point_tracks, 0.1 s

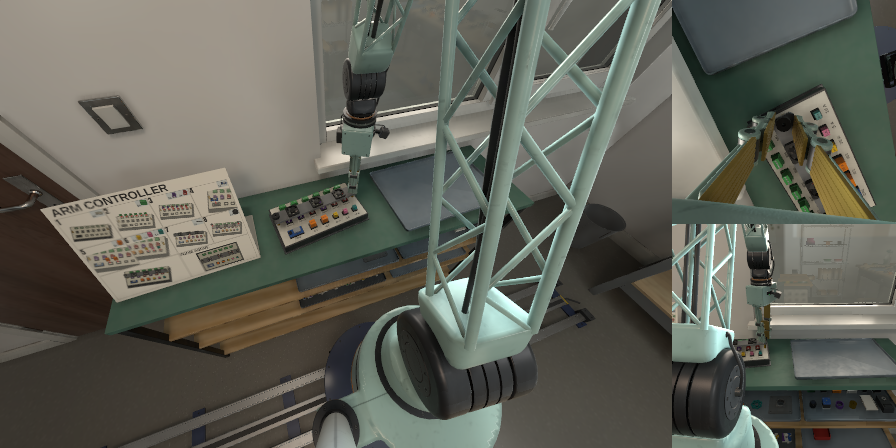R 62 -144 800, -1 58 82, -15 81 -57, 31. Base. Camera 1495, 0 -58 -82
0: (355.0, 154.9, 0.702)
1: (353.1, 177.7, 0.815)
2: (351.6, 187.8, 0.785)
base: (0.000, 0.000, 0.000)

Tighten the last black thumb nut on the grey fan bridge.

0: (355.1, 154.8, 0.702)
1: (350.8, 177.7, 0.814)
2: (354.1, 187.7, 0.785)
